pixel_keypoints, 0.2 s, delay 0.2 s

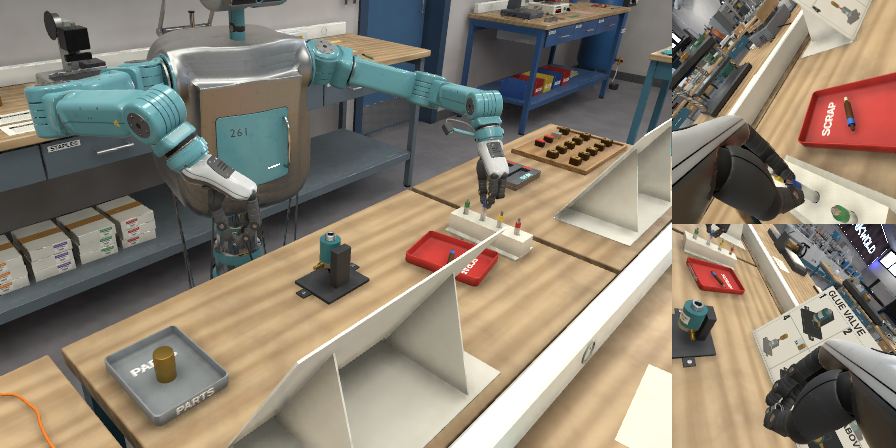R -162 16 898, -3 88 48, 99 11 -13, 4, tips 15 35 124, 24 53 126, 6 54 125. L 349 -53 1290, -3 88 48, -27 -47 84, 0, tips 15 -35 124, 16 -57 125, 6 -44 71. Base. Camera 660, 3 -88 -48

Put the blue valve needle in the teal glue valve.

R395411500393512500404515500t501504499i499498499m500498499 L655347463643421465649426464t501491498i501508497m500500495 B500500500
